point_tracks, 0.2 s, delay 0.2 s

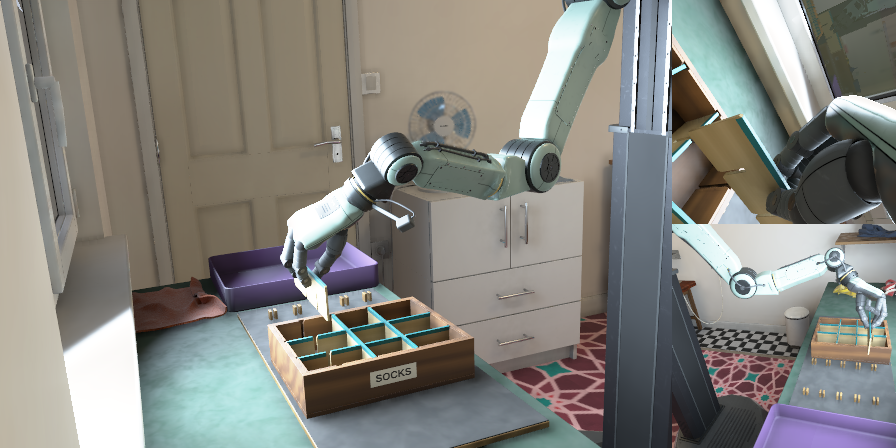R -45 90 1149, -16 76 63, -93 10 -35, 0, tips 20 48 148, 31 66 150, 8 66 149, -14 51 67. Base. Camera 525, -7 -97 -23
0: (319.7, 222.9, 1.073)
1: (315.1, 272.6, 1.153)
2: (304.6, 274.0, 1.145)
3: (0.020, 0.048, 0.148)
4: (0.031, 0.066, 0.150)
5: (0.008, 0.066, 0.149)
6: (-0.014, 0.051, 0.067)
base: (0.000, 0.000, 0.000)

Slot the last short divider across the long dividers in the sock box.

0: (327.3, 239.6, 0.995)
1: (320.9, 291.7, 1.074)
2: (309.6, 293.3, 1.067)
3: (0.021, 0.060, 0.144)
4: (0.029, 0.060, 0.148)
5: (0.007, 0.059, 0.147)
